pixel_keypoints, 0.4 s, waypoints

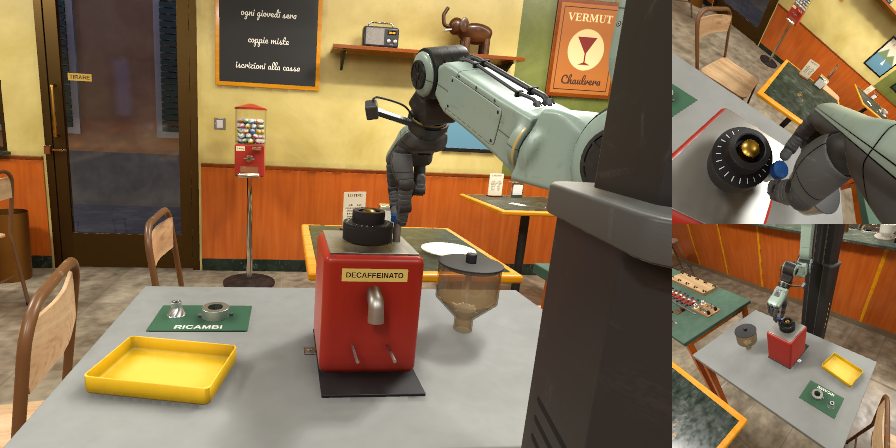R 114 -21 813, -5 98 21, -6 -21 98, 18, tips 19 30 149, 20 82 150, 8 52 83, -13 48 78. Camera 418, 5 -98 -21

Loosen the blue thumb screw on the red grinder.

R567381500558483507564480494t500508500i500494500m499501506r500500501
